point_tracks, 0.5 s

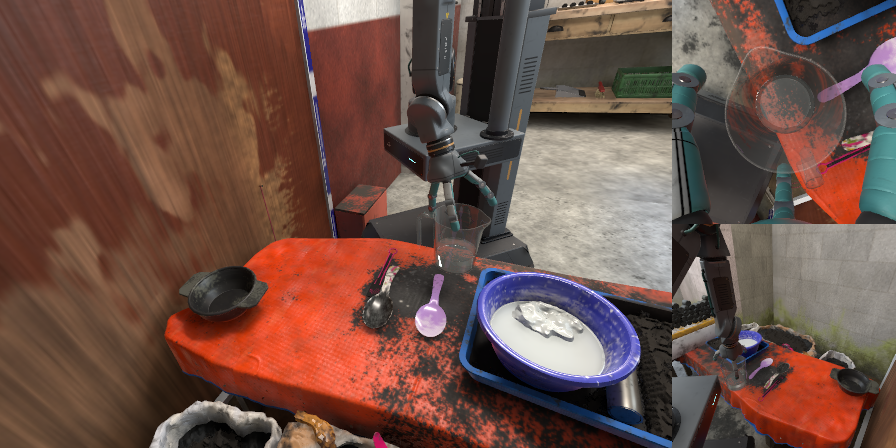R 296 -27 753, 35 91 22, -94 35 4, 142, tips 0 -82 147, 71 41 147, -71 41 147. Camera 1024, -12 -83 -54
0: (444.6, 164.3, 0.726)
1: (490.5, 200.0, 0.749)
2: (426.1, 223.5, 0.756)
3: (0.000, -0.082, 0.147)
4: (0.071, 0.041, 0.147)
5: (-0.071, 0.041, 0.147)

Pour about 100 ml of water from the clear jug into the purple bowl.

0: (445.4, 177.2, 0.742)
1: (489.3, 212.6, 0.766)
2: (425.9, 234.3, 0.774)
